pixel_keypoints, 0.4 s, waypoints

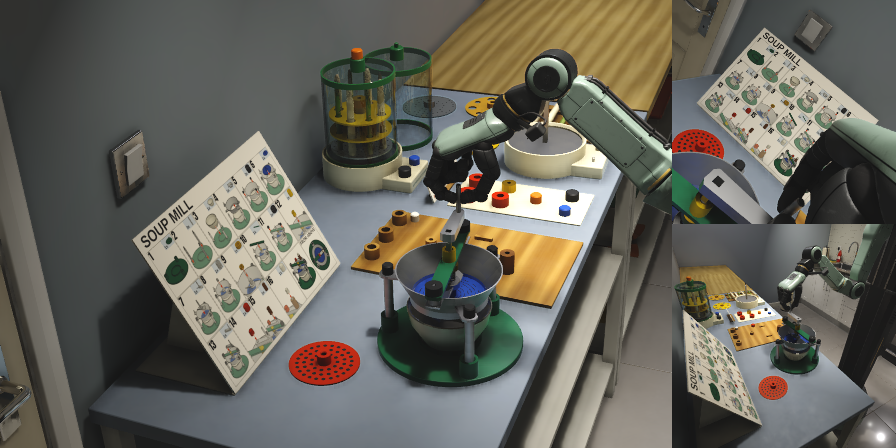R 198 -36 1720, -4 88 47, -98 -13 17, 0, tips 22 43 129, 25 64 131, 9 54 76, -14 51 67. Base. Camera 1059, -6 -87 -49

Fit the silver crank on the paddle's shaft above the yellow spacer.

R625379504627479503612476504t502515492i503485491m500500500r500500500 B500500500
